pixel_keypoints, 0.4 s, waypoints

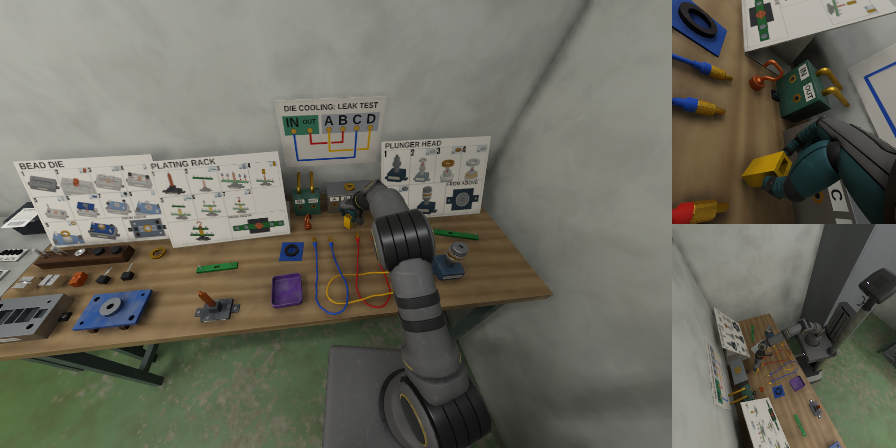R 47 -23 844, 11 57 82, -78 -46 42, 13, tips 13 21 104, 13 57 105, 5 37 56. Base. Head 3 47. Camera 660, 0 -68 -74

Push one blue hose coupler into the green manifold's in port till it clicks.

R503466471508499477504495471t501508498i502491498m500501497 B500500500
